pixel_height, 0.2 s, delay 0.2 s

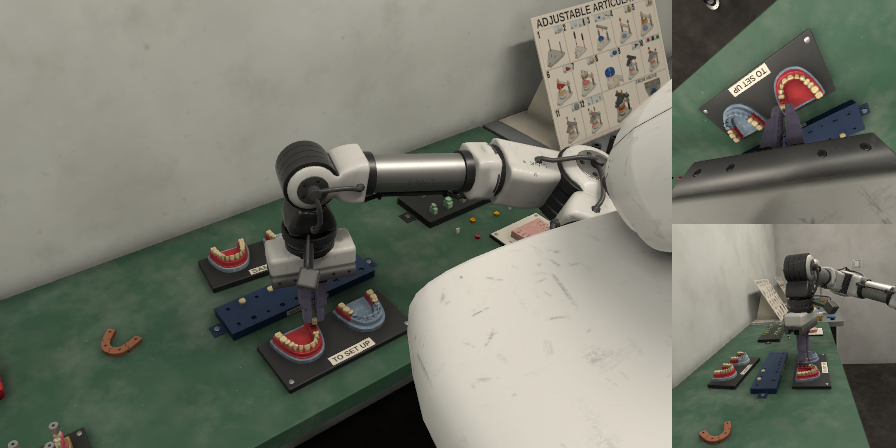R -39 632 648, 0 100 0, -97 0 -24, 6. Base. Camera 689, -1 60 80, 100 1 0

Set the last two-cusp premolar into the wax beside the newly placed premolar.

R312314052500495500494 B500500500
